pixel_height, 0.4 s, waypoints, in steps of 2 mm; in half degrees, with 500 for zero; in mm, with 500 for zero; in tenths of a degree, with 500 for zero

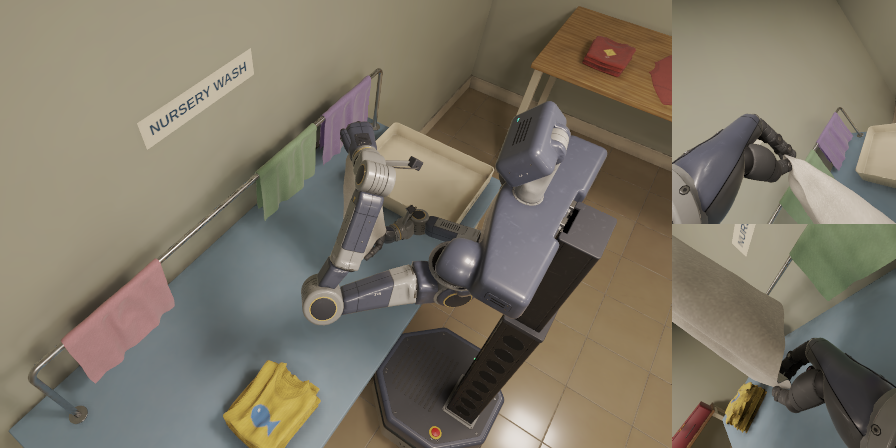R 116 1257 856, -43 4 -90, -90 0 43, 10, tips 16 31 124, 24 57 126, 6 56 125, -10 40 66, -21 39 59. L 80 835 899, -9 82 57, 13 57 -81, 0, tips 14 -37 125, 25 -47 125, 9 -50 127, -10 -43 56, -22 -42 51. Base. Camera 2218, 2 79 61, 100 -3 0

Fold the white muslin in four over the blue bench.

R362254480500500500490t499508500i500493500m500493500r500500500l500500500 L358144691t503480493i497507497m497509495r500500500l500500500 B500500500
